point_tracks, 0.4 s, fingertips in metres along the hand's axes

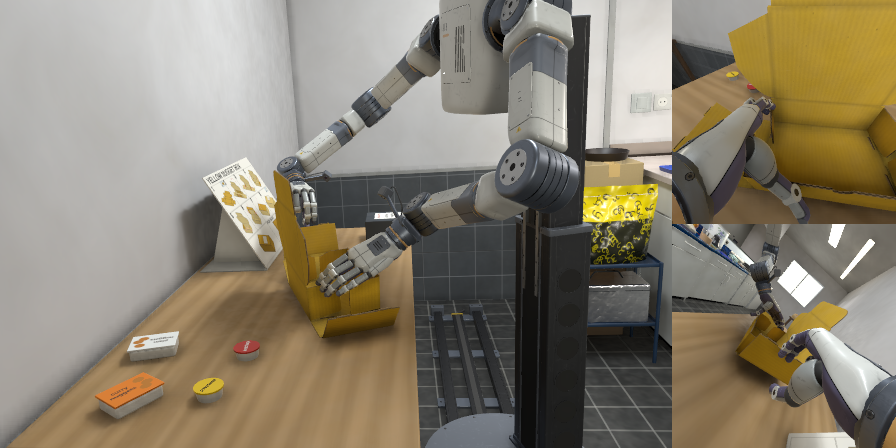R -74 -4 1501, 13 95 -29, 18 -31 -93, 44, tips 15 17 124, 23 76 125, 6 77 126, -10 41 65, -21 39 59. L 28 123 1211, -36 71 61, 76 -15 63, 96, tips 15 36 106, 21 -130 107, 4 -130 108, -13 -131 105, -31 -125 83. Base. Camera 1275, -7 -97 -24
0: (302.9, 180.6, 1.536)
1: (306.3, 225.1, 1.531)
2: (309.6, 217.7, 1.471)
3 thumb: (0.015, 0.017, 0.124)
4 index: (0.023, 0.076, 0.125)
5 middle: (0.006, 0.077, 0.126)
6 ring: (-0.010, 0.041, 0.065)
7 little: (-0.021, 0.039, 0.059)
10: (369.4, 241.3, 1.138)
11: (366.8, 273.5, 1.247)
12: (327.2, 284.8, 1.174)
13 thumb: (0.015, 0.036, 0.106)
14 index: (0.021, -0.130, 0.107)
15 middle: (0.004, -0.130, 0.108)
16 ring: (-0.013, -0.131, 0.105)
17 little: (-0.031, -0.125, 0.083)
base: (0.000, 0.000, 0.000)

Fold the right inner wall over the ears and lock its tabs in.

0: (302.6, 188.5, 1.551)
1: (306.5, 232.4, 1.538)
2: (309.4, 223.8, 1.479)
5 middle: (0.006, 0.077, 0.125)
6 ring: (-0.010, 0.041, 0.066)
10: (368.4, 244.4, 1.137)
11: (367.3, 275.3, 1.248)
12: (327.7, 288.5, 1.176)
14 index: (0.016, -0.121, 0.112)
15 middle: (0.005, -0.130, 0.108)
17 little: (-0.030, -0.125, 0.084)
